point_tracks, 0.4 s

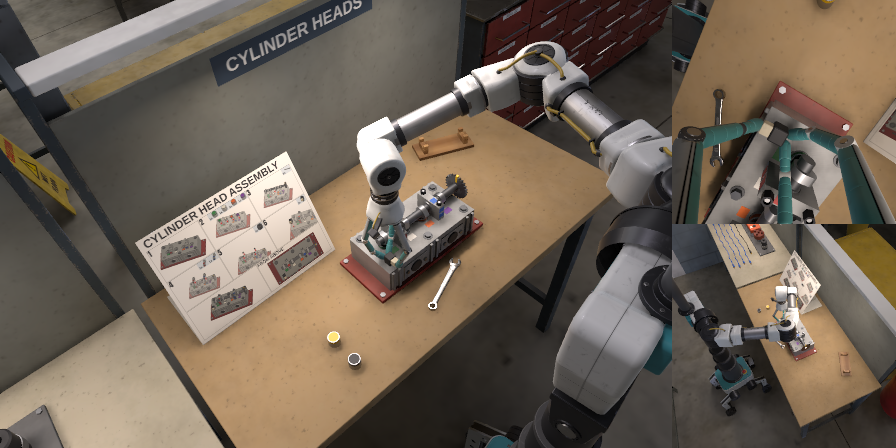R 125 74 1266, 10 66 74, -63 -54 56, 25, tips 0 -37 200, 8 6 201, -8 6 201. Base. Camera 1952, -10 -66 -75
0: (384.9, 220.6, 1.177)
1: (393.0, 258.9, 1.253)
2: (380.3, 248.3, 1.279)
3: (0.000, -0.037, 0.200)
4: (0.008, 0.006, 0.201)
5: (-0.008, 0.006, 0.201)
base: (0.000, 0.000, 0.000)

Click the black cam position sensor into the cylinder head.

0: (384.1, 219.0, 1.176)
1: (397.2, 261.7, 1.243)
2: (374.5, 242.7, 1.288)
3: (0.000, -0.066, 0.201)
4: (0.019, 0.012, 0.201)
5: (-0.019, 0.012, 0.201)
